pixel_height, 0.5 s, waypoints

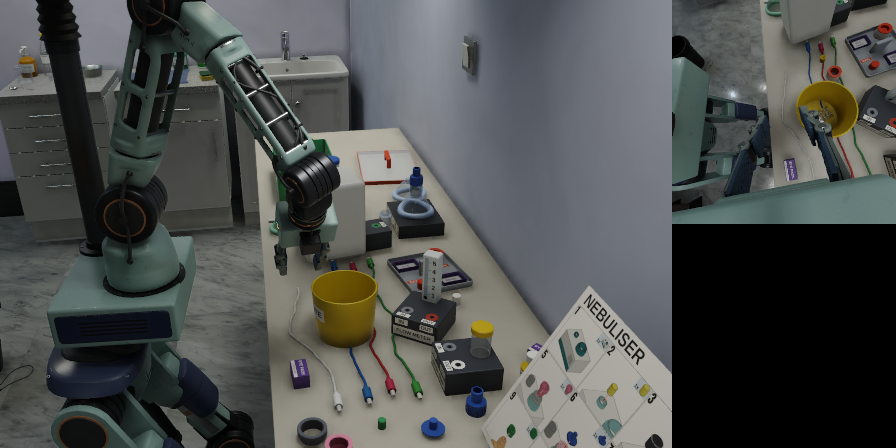R -81 601 1088, -13 82 56, 97 -1 23, 54. Base. Camera 793, -1 43 90, 100 2 0

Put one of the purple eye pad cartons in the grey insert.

R299348078486505498500 B500500500
